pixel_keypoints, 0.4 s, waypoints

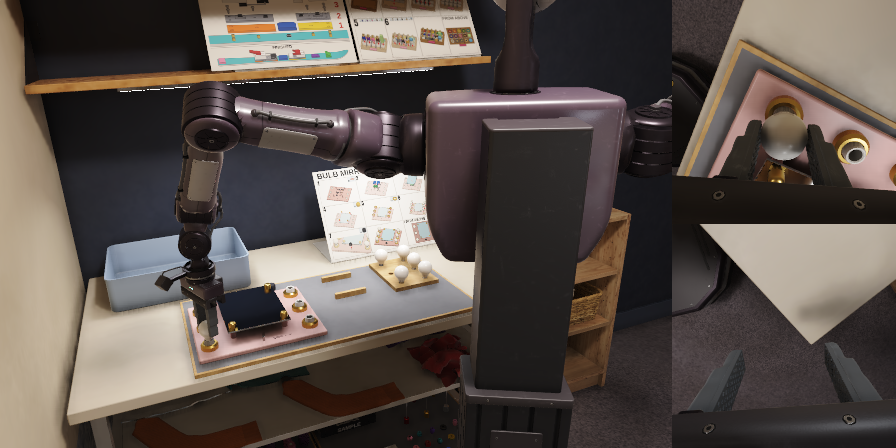R 588 55 1364, 4 94 34, 28 -33 90, 69. L -288 231 1172, 4 94 34, -69 -22 69, 38. Base. Camera 1459, -4 -94 -34

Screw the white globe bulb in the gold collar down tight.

R727465500 L365582501376645503366663497 B500500500
